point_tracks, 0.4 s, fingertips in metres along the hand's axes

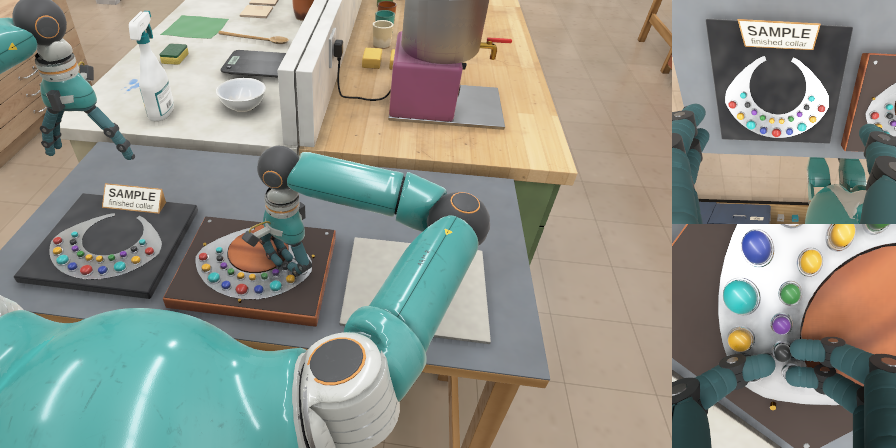R -95 81 984, -1 74 67, -68 -50 54, 9, tips 0 -15 130, 12 13 131, -12 8 130. L -457 -140 934, 0 74 67, 99 11 -11, 126, tips 0 75 145, 12 -74 147, -12 -74 147. Base. Camera 757, 0 -74 -67
0: (282.6, 218.8, 0.903)
1: (291.1, 268.7, 0.976)
2: (281.8, 260.7, 0.991)
3 thumb: (0.000, -0.015, 0.130)
4 index: (0.012, 0.013, 0.131)
5 middle: (-0.012, 0.008, 0.130)
10: (65.6, 88.0, 0.853)
11: (125.7, 151.2, 0.925)
12: (52.0, 144.2, 0.942)
13 thumb: (0.000, 0.075, 0.145)
14 index: (0.012, -0.074, 0.147)
15 middle: (-0.012, -0.074, 0.147)
base: (0.000, 0.000, 0.000)

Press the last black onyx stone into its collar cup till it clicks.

0: (282.6, 218.2, 0.902)
1: (291.8, 268.9, 0.974)
2: (281.0, 259.6, 0.992)
3 thumb: (0.000, -0.016, 0.129)
4 index: (0.012, 0.015, 0.131)
5 middle: (-0.012, 0.014, 0.131)
10: (65.6, 87.9, 0.853)
11: (125.8, 151.1, 0.925)
12: (52.1, 144.1, 0.942)
